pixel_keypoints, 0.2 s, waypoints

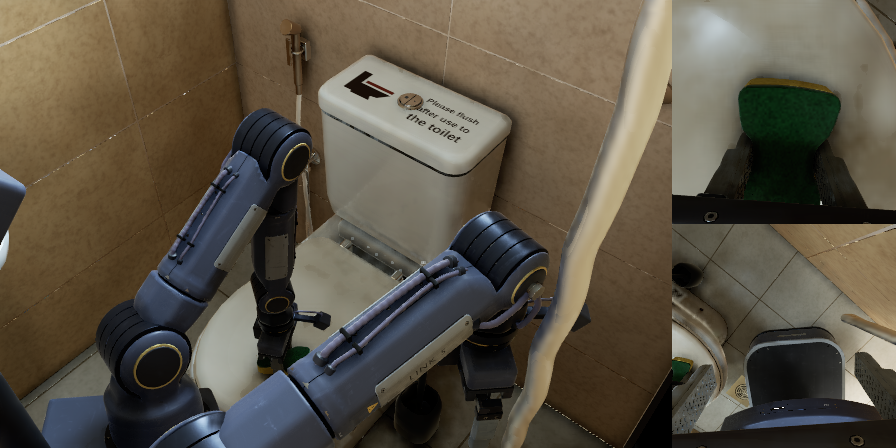R 149 187 787, 1 70 72, 7 72 -69, 110. L -106 267 1380, 2 69 72, -24 70 -67, 45. Camera 1662, -2 -69 -72

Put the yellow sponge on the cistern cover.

R644652500619674500642825500 L414639507415711508425675505
